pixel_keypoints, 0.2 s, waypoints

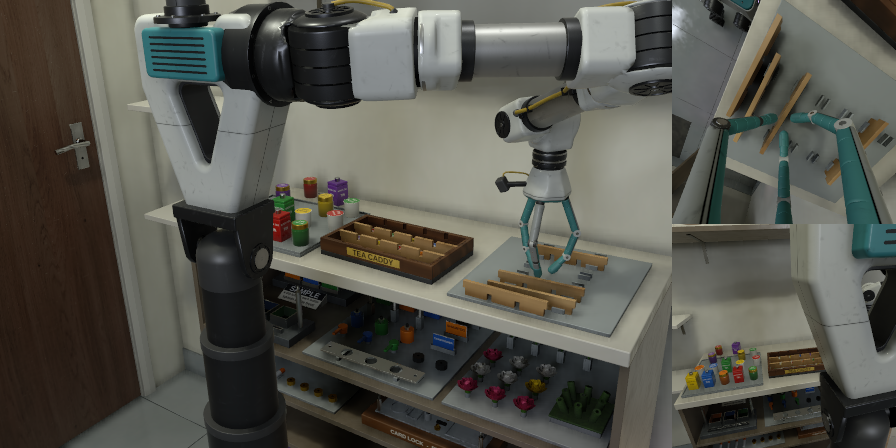R 396 84 1251, 5 93 36, 58 -32 75, 23, tips 0 -18 200, 16 9 199, -16 9 199. Base. Camera 604, -4 -93 -36

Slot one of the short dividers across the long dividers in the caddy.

R707488505698582503707568506t500501500i500500500m500500500
